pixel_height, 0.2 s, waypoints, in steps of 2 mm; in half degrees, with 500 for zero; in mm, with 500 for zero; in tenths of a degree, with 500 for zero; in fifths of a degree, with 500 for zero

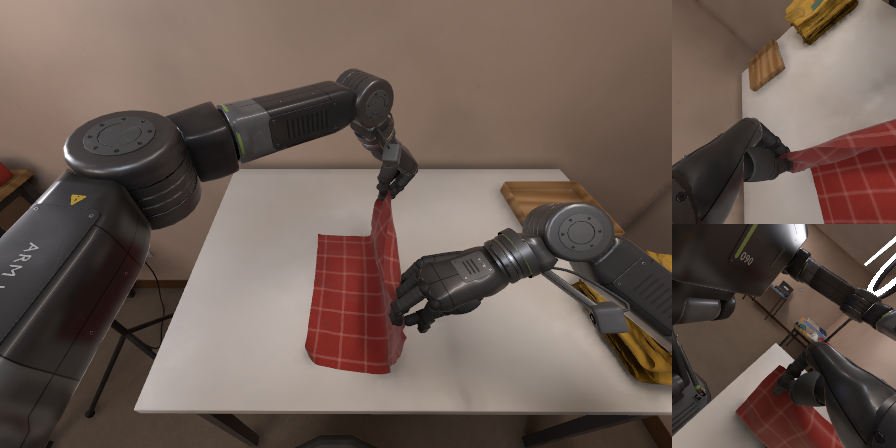R 115 398 181, -37 93 -9, -90 -38 -22, 0, tips 9 59 116, 20 37 120, 4 67 126, -13 52 122, -27 54 109. L 101 387 457, -21 98 7, -95 -18 -27, 0, tips 14 -43 125, 21 -52 126, 4 -48 126, -12 -47 122, -27 -49 109. Base. Head 0 42. Camera 1348, 0 72 69, 100 0 0

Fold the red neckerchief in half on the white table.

R426330466500500501500t511520487i498490494m500489496l500500500 L392201471500500502500t503478491i498515494m500506497r500499500l500500500 B500500500 E499500
